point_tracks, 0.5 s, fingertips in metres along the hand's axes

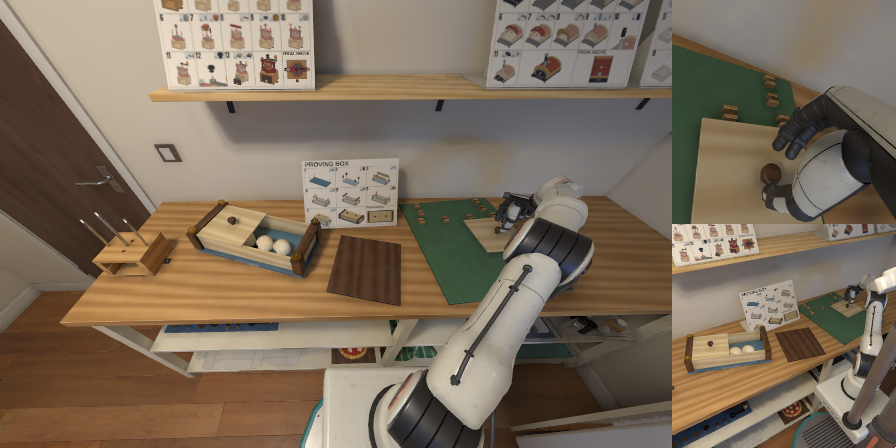R 700 -3 942, 0 71 71, 40 -65 65, 46, tips 21 33 177, 34 100 178, 9 100 178, -14 57 94, -30 56 85. Base. Head 0 44. Camera 1615, 0 -72 -70
0: (517.9, 200.1, 0.858)
1: (502.1, 227.5, 0.921)
2: (500.8, 217.5, 0.964)
3 thumb: (0.021, 0.033, 0.177)
4 index: (0.034, 0.100, 0.178)
5 middle: (0.009, 0.100, 0.178)
6 ring: (-0.014, 0.057, 0.094)
7 little: (-0.030, 0.056, 0.085)
base: (0.000, 0.000, 0.000)
head: (0.001, 0.767)

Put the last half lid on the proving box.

0: (512.3, 207.7, 0.884)
1: (497.4, 233.8, 0.948)
2: (496.4, 223.7, 0.991)
4 index: (0.034, 0.101, 0.178)
6 ring: (-0.014, 0.058, 0.094)
7 little: (-0.030, 0.056, 0.084)
